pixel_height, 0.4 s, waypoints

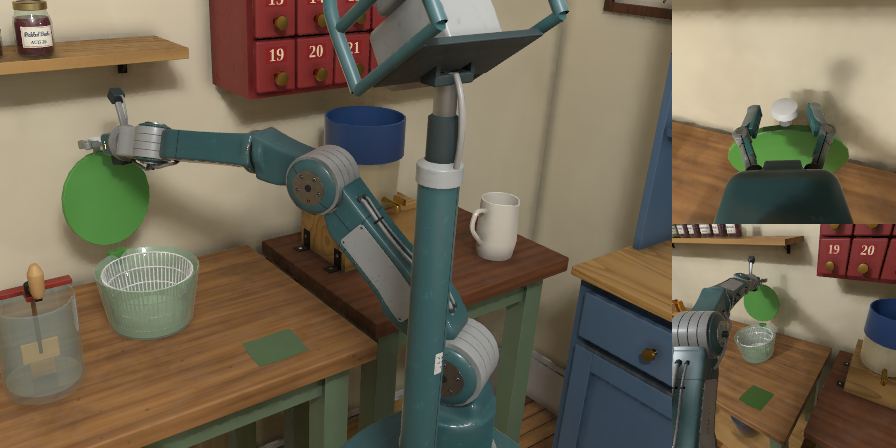R -477 429 1415, -74 18 64, 66 0 76, 50. Camera 786, 1 39 92, 100 -2 0

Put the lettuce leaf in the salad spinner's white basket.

R119150351511486483508
